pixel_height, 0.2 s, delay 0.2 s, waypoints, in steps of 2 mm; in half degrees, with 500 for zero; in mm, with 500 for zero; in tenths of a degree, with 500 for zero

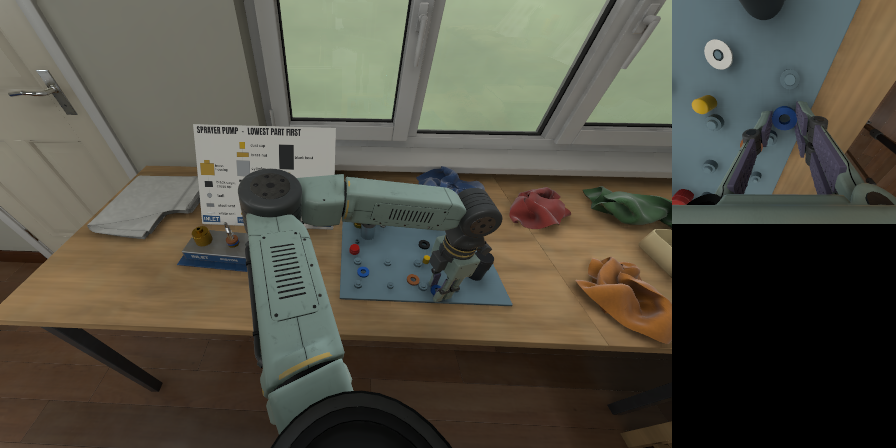R 254 564 362, 0 100 0, 27 0 -96, 29. Base. Camera 1320, 0 69 72, 100 0 0

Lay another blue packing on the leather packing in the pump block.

R433276397500500500490 B500499500
